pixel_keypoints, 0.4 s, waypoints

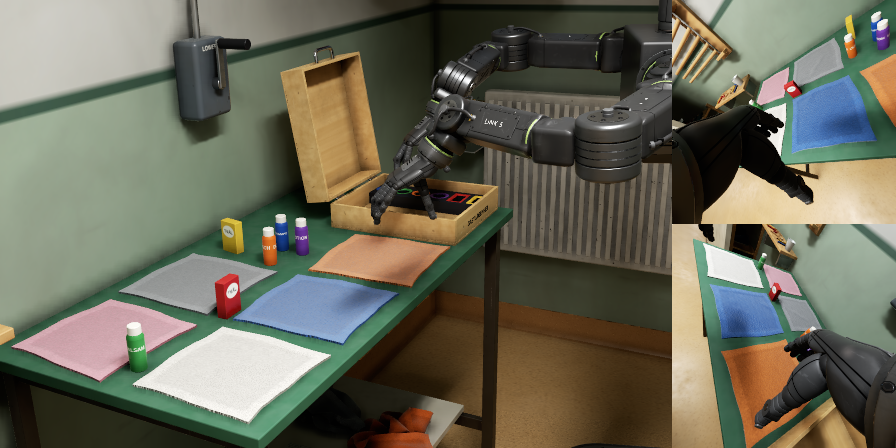R 186 -111 1803, 13 96 23, -98 17 -13, 81, tips 13 -10 103, 18 89 104, 3 90 105, -11 90 102, -24 88 86. L 124 -16 1532, 4 94 34, 100 -3 -3, 81, tips 13 10 103, 18 -89 104, 3 -90 105, -11 -90 102, -24 -88 86. Base. Camera 1532, -4 -94 -33

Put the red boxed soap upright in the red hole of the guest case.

R586343470609424479562432475 L566389500t500500500r500500500
